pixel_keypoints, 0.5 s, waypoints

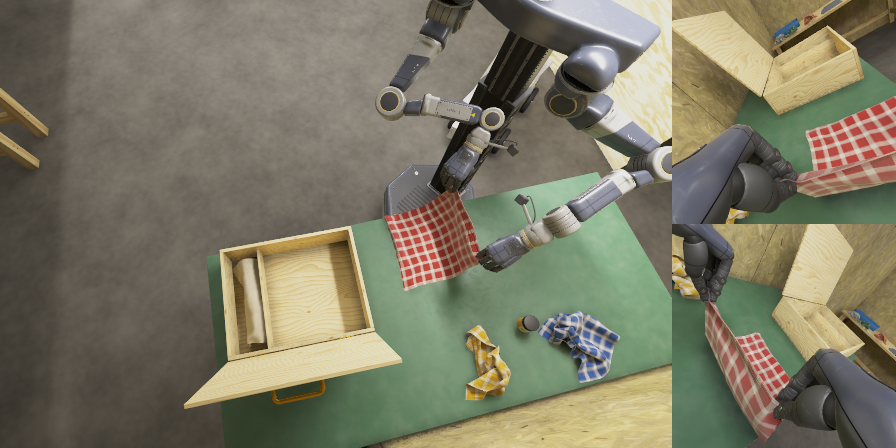R 385 -116 1180, -4 56 83, -66 61 -44, 0, tips 12 41 126, 18 50 125, 3 49 125, -13 47 122, -28 49 109. L 443 100 1100, -20 37 91, 87 -37 34, 0, tips 15 -40 125, 22 -51 126, 4 -47 125, -12 -47 121, -28 -49 110. Base. Camera 2060, 0 -39 -92

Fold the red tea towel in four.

R628407501617443501614448501t506528489i502486495m501493497r500500500 L667530499645546499640550499t503477490i498514494m501506497r500500500l500500500 B486509500
